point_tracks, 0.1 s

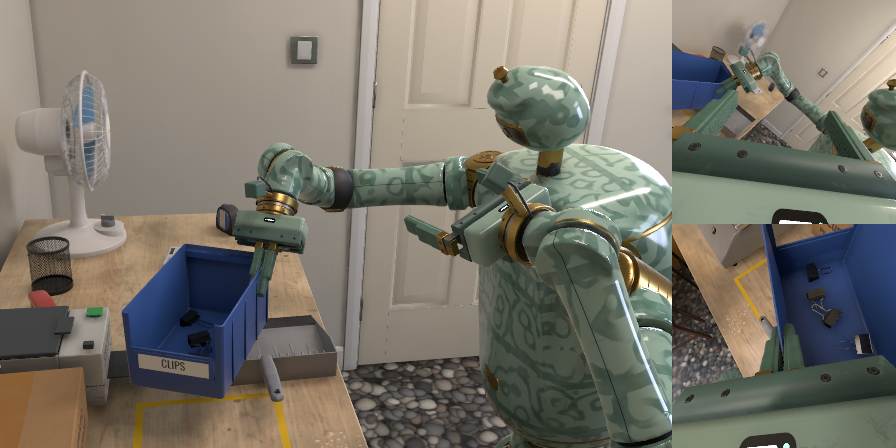R -123 100 1180, -19 92 -35, -98 -14 15, 3. L 145 -29 947, -51 -28 81, 80 -51 33, 110. Camera 1585, 4 -92 -38
0: (273.0, 217.1, 1.222)
1: (263.6, 288.0, 1.178)
2: (249.6, 285.8, 1.182)
10: (517.1, 227.4, 0.849)
11: (487.4, 175.1, 0.968)
12: (410.3, 226.5, 0.925)

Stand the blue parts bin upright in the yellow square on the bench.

0: (264.7, 226.3, 1.186)
1: (261.6, 300.0, 1.141)
2: (248.2, 298.7, 1.141)
10: (517.4, 227.4, 0.849)
11: (487.7, 175.1, 0.968)
12: (410.6, 226.4, 0.925)
